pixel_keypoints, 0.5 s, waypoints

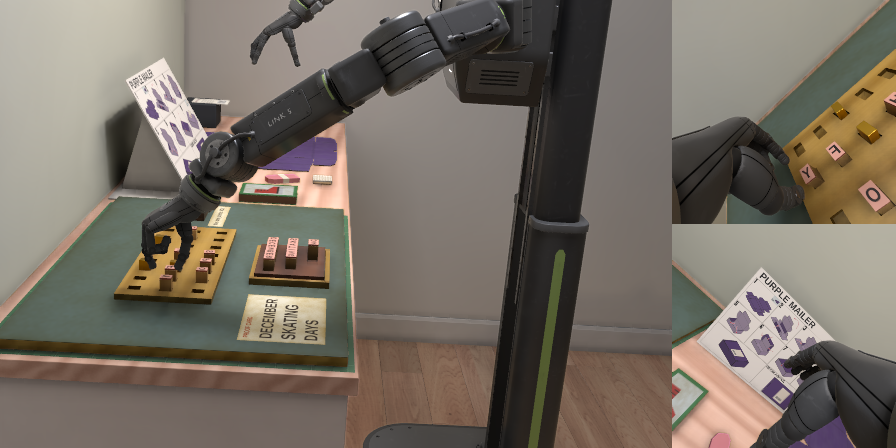R -140 -378 1983, -6 95 30, -100 -5 -2, 81, tips 13 -10 103, 18 89 104, 3 90 105, -11 90 102, -24 88 86. L -263 60 1316, -6 95 30, 100 6 2, 16, tips 12 -20 104, 13 -59 105, 5 -37 62, -8 -34 56, -18 -33 50. Base. Camera 1343, 6 -95 -30

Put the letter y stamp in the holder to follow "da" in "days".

R441178500461258500418255500 L331467514340577514321575514t500496500i500505500m500500500r500499500l500500500 B500500500
